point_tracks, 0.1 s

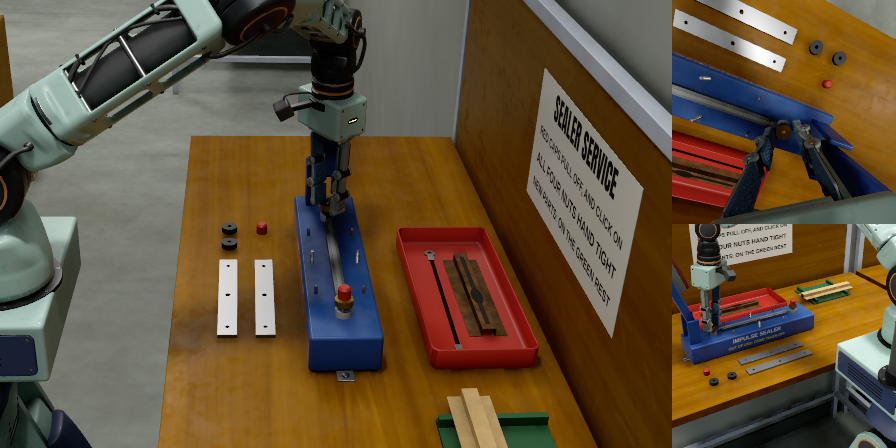R -13 -44 1576, -4 85 52, -66 -42 62, 33. Base. Camera 806, 4 -88 -47
0: (329.9, 127.8, 1.514)
1: (337.9, 202.2, 1.560)
2: (316.2, 189.1, 1.593)
base: (0.000, 0.000, 0.000)

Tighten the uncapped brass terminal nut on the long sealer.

0: (330.5, 127.9, 1.514)
1: (331.6, 198.1, 1.570)
2: (323.6, 193.1, 1.583)
